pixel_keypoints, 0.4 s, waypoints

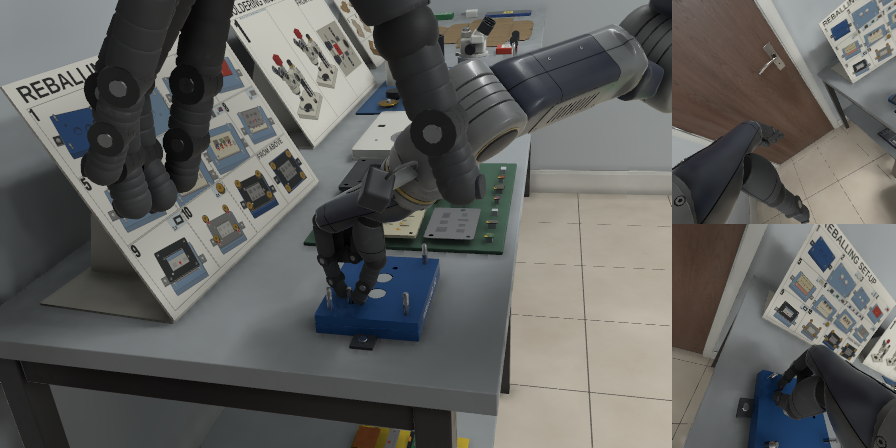R 15 68 705, 1 89 47, -80 -27 53, 0, tips 15 37 124, 16 57 125, 7 45 64, -10 41 57, -22 41 52. L -12 -20 262, 10 91 41, 95 3 -30, 96, tips 15 12 123, 21 -106 124, 4 -106 125, -13 -107 122, -28 -104 102. Base. Camera 390, -9 -91 -41

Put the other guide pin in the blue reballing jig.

R513437499523601498504589501t500496500i499503500m500500502r500500502l500500501 L425062500618422500336416500 B500500500
